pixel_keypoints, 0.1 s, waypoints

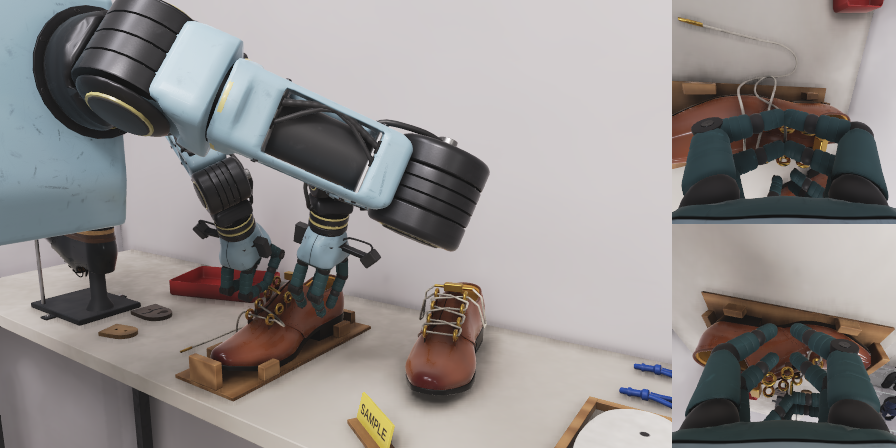R -31 123 931, -14 88 45, -50 33 -80, 12, tips 19 -14 131, 19 14 131, -19 14 131, -19 -14 131. L -131 108 979, 16 74 65, 45 -64 62, 0, tips 19 5 108, 19 -5 109, -19 -5 109, -19 6 109. Base. Camera 396, -2 -98 -18

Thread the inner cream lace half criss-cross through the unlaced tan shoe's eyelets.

R489517501486606502474621498t500500500i500500500m500500500r500500500 L404517499425586502418601498t500493495i500511491m500511491r500489491 B500500500
